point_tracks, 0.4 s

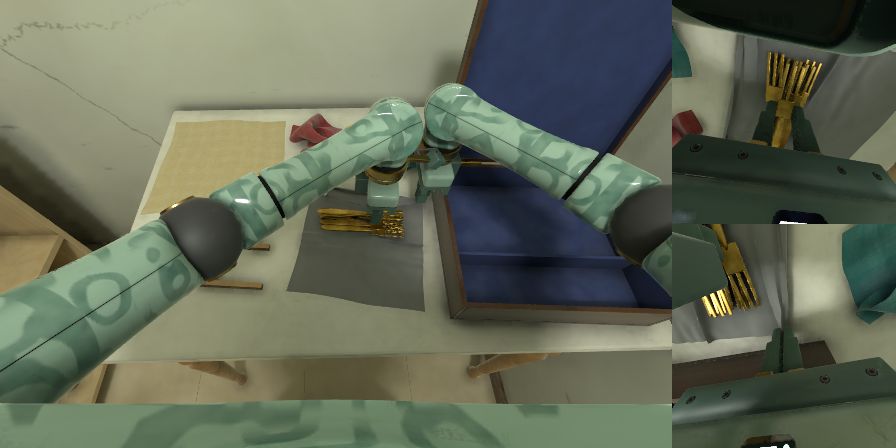R 176 -59 668, 1 54 84, 0 -84 54, 2. L 77 -24 629, -1 53 85, -6 85 -53, 21. Base. Head 0 58. Camera 566, 0 -53 -85
0: (435.0, 152.4, 0.566)
1: (420.9, 198.6, 0.662)
2: (419.5, 190.2, 0.674)
10: (382.8, 169.5, 0.527)
11: (374.6, 219.6, 0.619)
12: (374.6, 202.0, 0.640)
base: (0.000, 0.000, 0.000)
head: (0.001, 1.012)

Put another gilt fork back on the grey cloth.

0: (434.9, 152.4, 0.566)
1: (420.8, 198.9, 0.661)
2: (419.3, 189.9, 0.674)
10: (382.8, 171.0, 0.531)
11: (374.8, 219.7, 0.623)
12: (374.8, 203.3, 0.643)
